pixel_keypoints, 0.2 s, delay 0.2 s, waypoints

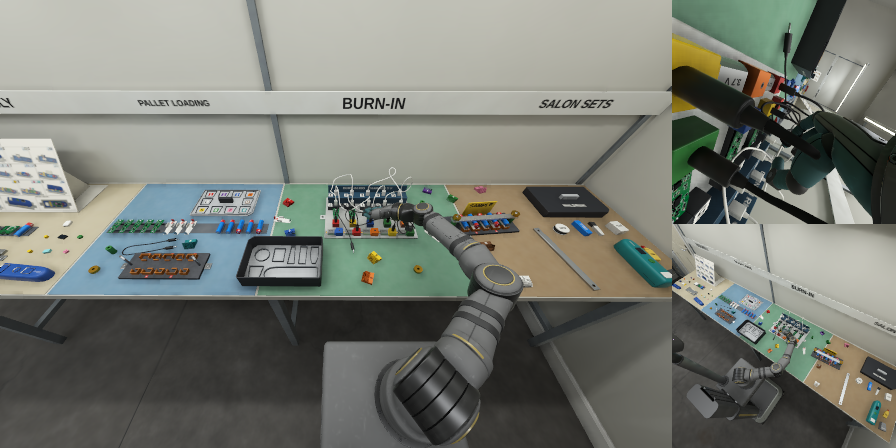R 134 -61 893, -31 -35 88, -94 25 -23, 9, tips 14 24 91, 14 55 92, 6 37 62. Base. Head 0 48. Camera 701, 0 -67 -74

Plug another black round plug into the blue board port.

R542491475532475478525477478t500500500i500499499m500499499 B500500500
